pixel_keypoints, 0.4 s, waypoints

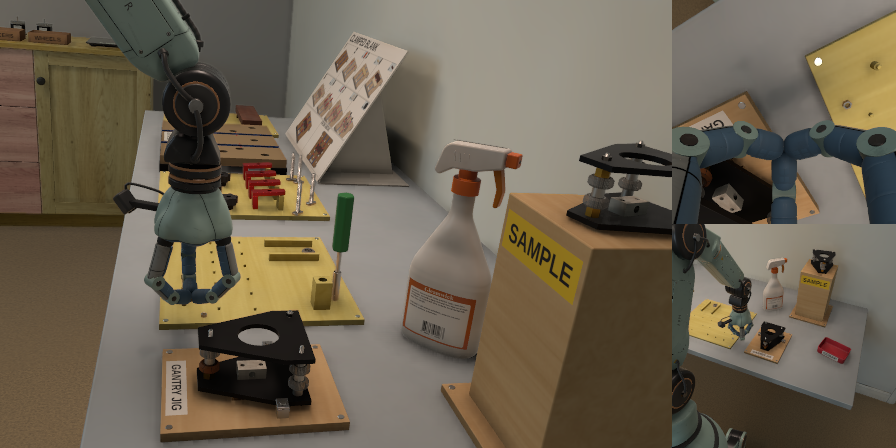R -180 95 812, -10 93 34, 68 -18 71, 2, tips 0 -9 132, 8 4 132, -8 4 132. Base. Camera 440, 10 -93 -34

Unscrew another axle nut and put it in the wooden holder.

R351478554342605561355607542t500503498i494496495m506496495 B500500500
